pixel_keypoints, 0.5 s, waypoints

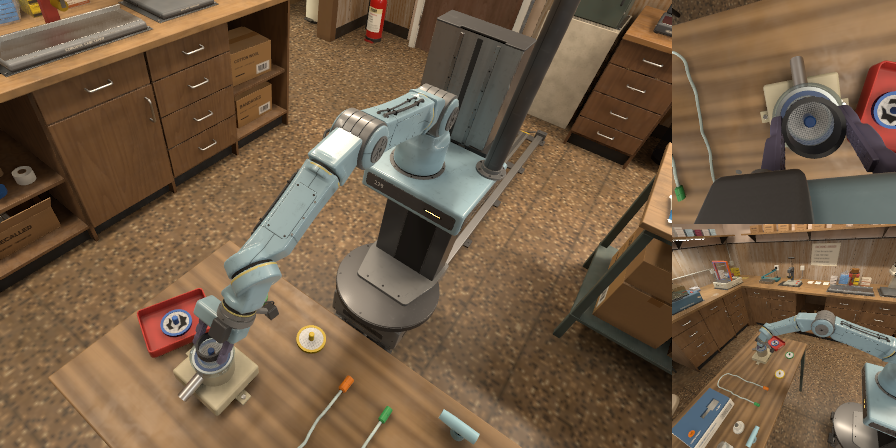R -218 248 819, -38 87 33, -81 -48 34, 53. Base. Camera 1706, 9 -68 -72

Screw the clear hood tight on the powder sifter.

R406642471382723483374679500 B500500500
